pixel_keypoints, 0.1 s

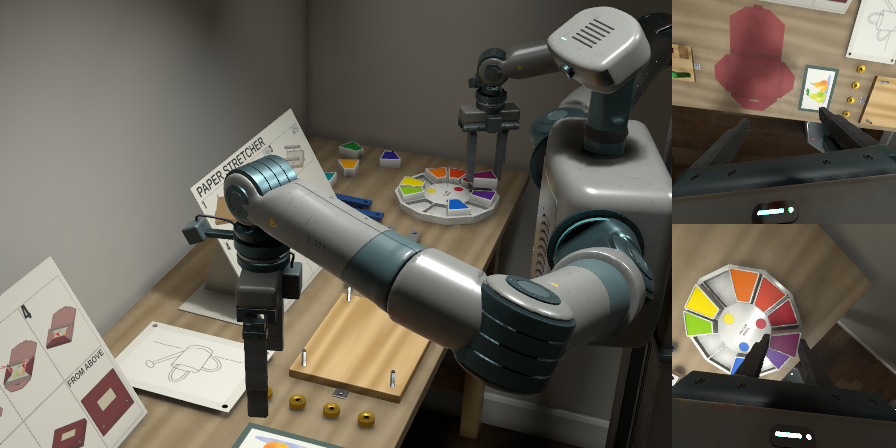R 339 -113 2309, -2 88 47, 99 -6 15, 53. L -89 189 1280, -1 88 47, 9 -47 88, 128. Base. Camera 1052, 2 -88 -47

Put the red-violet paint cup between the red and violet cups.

R649366505631439505659437504 L428601500 B500500500
